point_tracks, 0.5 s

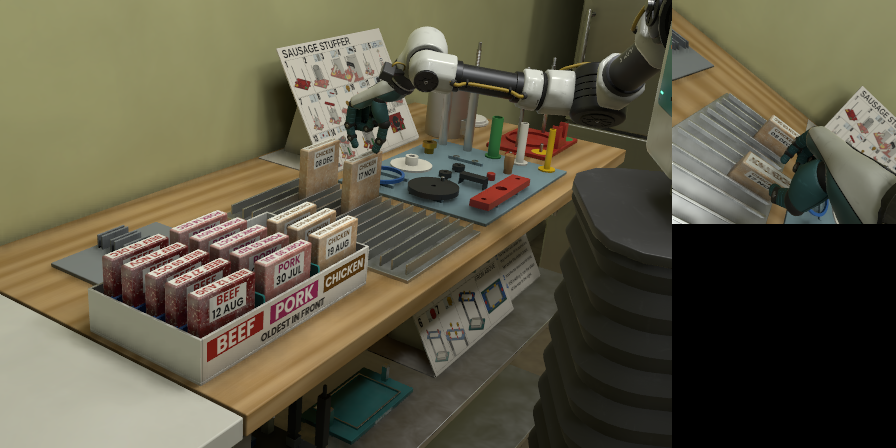R 58 -156 1648, -6 92 38, -82 -26 51, 19, tips 15 23 124, 15 70 125, 7 43 74, -10 40 66, -21 39 59. Base. Camera 638, 6 -92 -39
0: (369.3, 82.3, 1.602)
1: (372.9, 145.2, 1.638)
2: (356.3, 140.9, 1.658)
3: (0.015, 0.023, 0.124)
4: (0.015, 0.070, 0.125)
5: (0.007, 0.043, 0.074)
6: (-0.010, 0.040, 0.066)
7: (-0.021, 0.039, 0.059)
base: (0.000, 0.000, 0.000)

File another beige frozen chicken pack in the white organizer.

0: (367.4, 98.7, 1.614)
1: (369.1, 160.1, 1.653)
2: (356.6, 156.7, 1.668)
3: (0.015, 0.029, 0.124)
4: (0.015, 0.063, 0.125)
